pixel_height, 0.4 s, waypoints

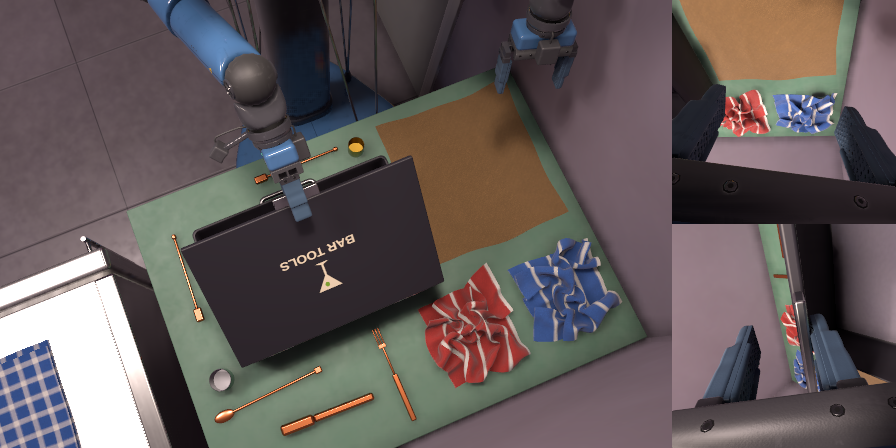R -61 1004 264, 28 68 -68, -26 73 63, 44. L 347 1035 501, 4 94 -35, 100 0 10, 94. Base. Camera 1339, 0 97 22, 100 0 0

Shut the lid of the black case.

R297202333499500500499 L528080304 B500500500
